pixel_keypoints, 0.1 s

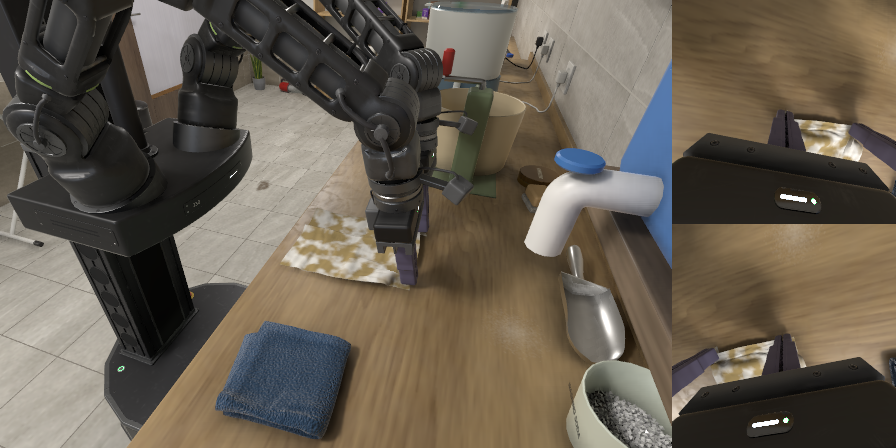R 114 78 581, 21 77 60, -30 64 -71, 2. L 159 0 692, 14 90 42, -34 44 -83, 2. Camera 1296, 2 -82 -58

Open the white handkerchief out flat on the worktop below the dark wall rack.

R563484510572567507570586498 L581410500583508498586493514
